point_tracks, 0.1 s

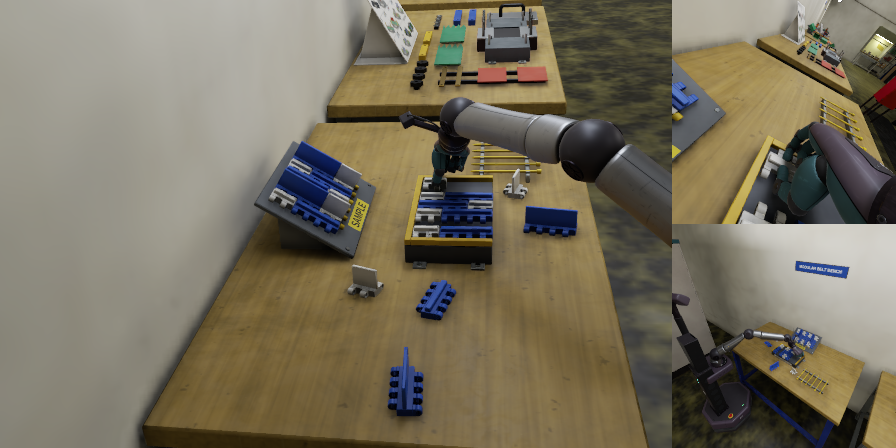R 220 -89 1727, -13 85 51, 19 -48 86, 1, tips 18 36 106, 18 58 107, 7 45 63, -10 43 56, -22 42 51. Base. Camera 766, -8 -89 -45
0: (445.8, 132.9, 1.666)
1: (434.5, 184.5, 1.718)
2: (435.2, 180.3, 1.736)
3: (0.018, 0.036, 0.106)
4: (0.018, 0.058, 0.107)
5: (0.007, 0.045, 0.063)
6: (-0.010, 0.043, 0.056)
7: (-0.022, 0.042, 0.051)
base: (0.000, 0.000, 0.000)

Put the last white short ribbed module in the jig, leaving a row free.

0: (445.9, 132.5, 1.666)
1: (434.5, 184.7, 1.716)
2: (435.4, 179.5, 1.738)
3: (0.018, 0.032, 0.106)
4: (0.018, 0.062, 0.107)
